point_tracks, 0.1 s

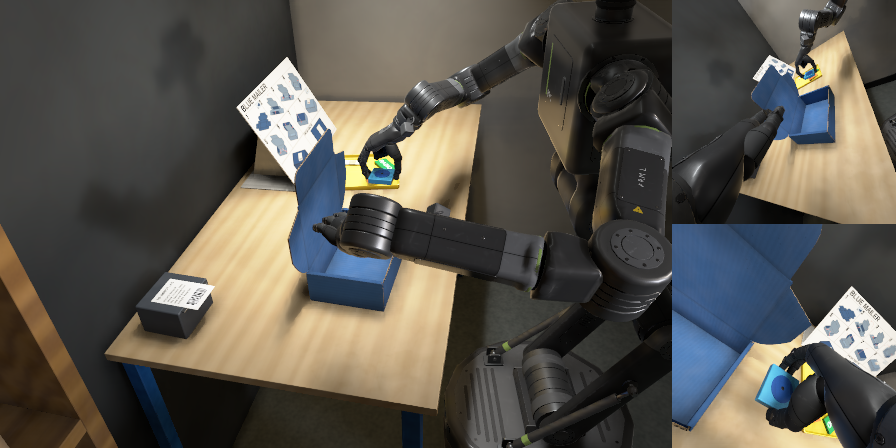R 115 -127 1402, 8 82 57, -95 -11 30, 55, tips 15 10 124, 24 80 125, 6 81 125, -10 43 56, -22 42 51. L 41 69 913, 5 71 70, 27 67 -69, 30, tips 55 -104 74, 27 -143 97, 4 -154 102, -18 -145 97, -40 -123 86. Base. Camera 1649, -9 -82 -57
0: (378.7, 129.5, 1.334)
1: (395.1, 174.1, 1.391)
2: (366.1, 171.5, 1.414)
3: (0.015, 0.010, 0.124)
4: (0.024, 0.080, 0.125)
5: (0.006, 0.081, 0.125)
6: (-0.010, 0.043, 0.056)
7: (-0.022, 0.042, 0.051)
10: (358.5, 212.0, 0.828)
11: (364.4, 275.9, 0.895)
12: (355.4, 254.1, 0.930)
13: (0.055, -0.104, 0.074)
14: (0.027, -0.143, 0.097)
15: (0.004, -0.154, 0.102)
16: (-0.018, -0.145, 0.097)
17: (-0.040, -0.123, 0.086)
base: (0.000, 0.000, 0.000)

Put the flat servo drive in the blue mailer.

0: (385.0, 133.4, 1.284)
1: (398.9, 179.2, 1.343)
2: (374.7, 177.1, 1.361)
3: (0.016, 0.022, 0.124)
4: (0.023, 0.074, 0.125)
5: (0.006, 0.075, 0.124)
6: (-0.011, 0.043, 0.056)
7: (-0.022, 0.042, 0.050)
10: (358.4, 211.9, 0.828)
11: (364.4, 275.9, 0.895)
12: (355.4, 254.0, 0.930)
13: (0.055, -0.104, 0.075)
14: (0.027, -0.144, 0.097)
15: (0.004, -0.153, 0.102)
16: (-0.017, -0.144, 0.098)
17: (-0.040, -0.122, 0.086)
